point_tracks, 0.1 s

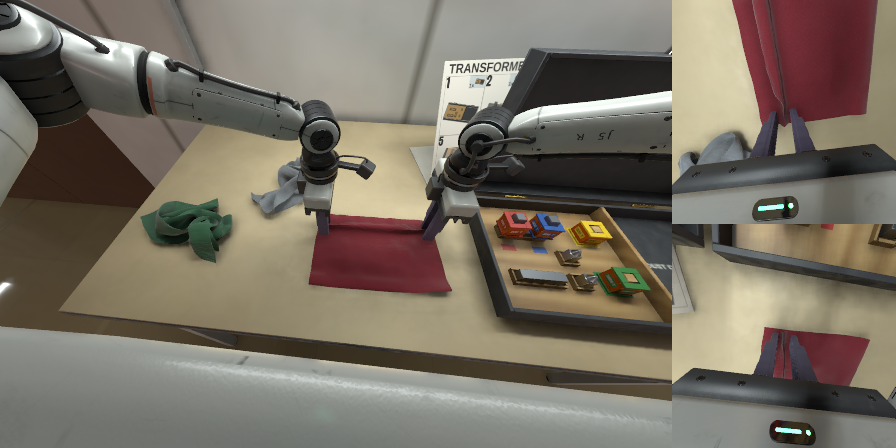R 224 16 545, 0 58 81, -9 81 -58, 22. L -29 2 555, 0 58 81, -9 81 -58, 23. Base. Head 6 54. Camera 1267, 0 -58 -81
0: (447.2, 196.0, 0.447)
1: (425.8, 222.5, 0.557)
2: (428.3, 236.7, 0.533)
10: (321.0, 189.8, 0.457)
11: (322.4, 231.0, 0.543)
12: (324.6, 216.8, 0.568)
base: (0.000, 0.000, 0.000)
head: (0.100, 0.950)

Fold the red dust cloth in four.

0: (446.4, 194.8, 0.452)
1: (424.5, 217.3, 0.569)
2: (428.6, 240.1, 0.530)
10: (321.1, 188.8, 0.462)
11: (321.9, 234.1, 0.540)
12: (325.2, 212.0, 0.579)
head: (0.101, 0.949)
